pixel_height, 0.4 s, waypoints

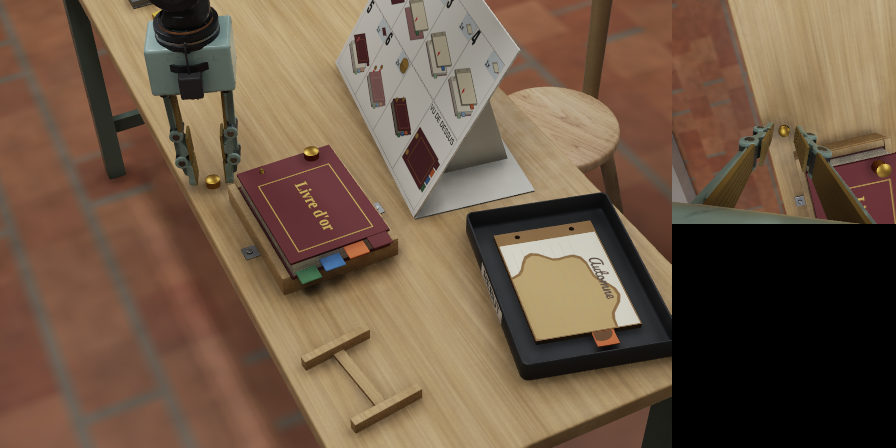R -248 1091 1310, 0 100 0, 100 0 5, 42. Camera 1130, -3 68 73, 100 5 0

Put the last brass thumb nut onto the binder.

R210171027500501500500
